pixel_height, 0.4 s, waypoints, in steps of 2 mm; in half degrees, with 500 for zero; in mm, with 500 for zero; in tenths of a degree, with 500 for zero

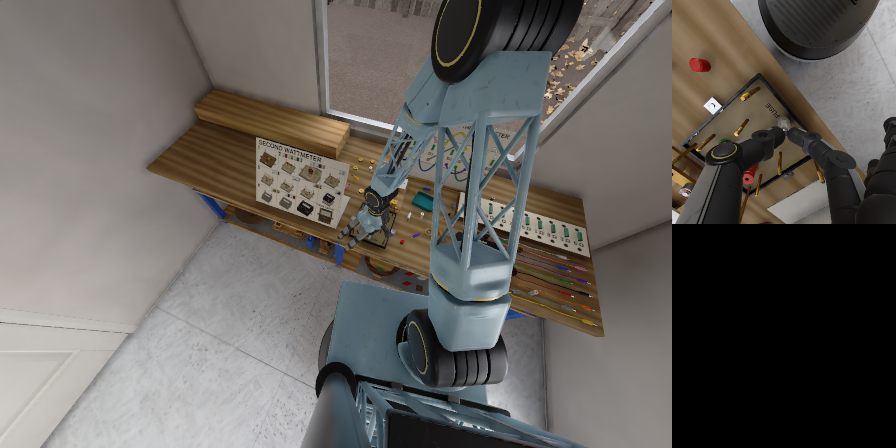R 143 847 438, 0 100 0, -90 0 -43, 2, tips 0 -11 173, 30 124 157, 0 15 178, -30 124 157. Base. Camera 1664, 0 87 49, 100 0 0

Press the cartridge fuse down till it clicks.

R368233403500500500498t500500501i500500501m500492497r500498502 B500500500
